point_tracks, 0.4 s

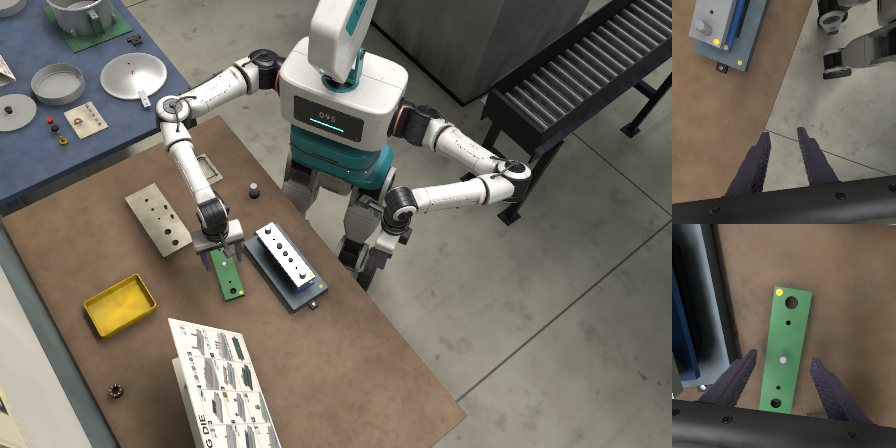R -322 106 1555, -7 51 86, -93 29 -25, 80. L 127 88 1444, -7 52 85, 40 -77 50, 40. Base. Camera 1453, 7 -51 -86
0: (217.5, 239.8, 1.452)
1: (239.1, 254.9, 1.567)
2: (205.1, 265.5, 1.543)
10: (389.9, 233.4, 1.341)
11: (386.8, 247.1, 1.459)
12: (378.8, 265.2, 1.429)
base: (0.000, 0.000, 0.000)

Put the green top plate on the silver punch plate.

0: (218.4, 241.3, 1.459)
1: (239.8, 256.4, 1.574)
2: (205.8, 266.8, 1.549)
10: (390.0, 233.3, 1.341)
11: (386.9, 247.0, 1.459)
12: (378.8, 265.2, 1.429)
base: (0.000, 0.000, 0.001)
